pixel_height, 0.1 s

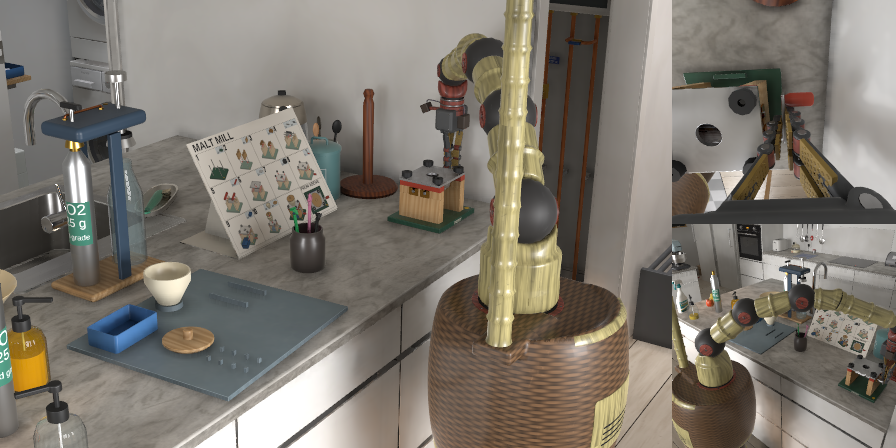R 308 886 2660, 1 100 0, 57 0 82, 4. Base. Camera 990, 0 36 93, 100 0 0

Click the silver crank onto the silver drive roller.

R449171103500500500496 B500500500
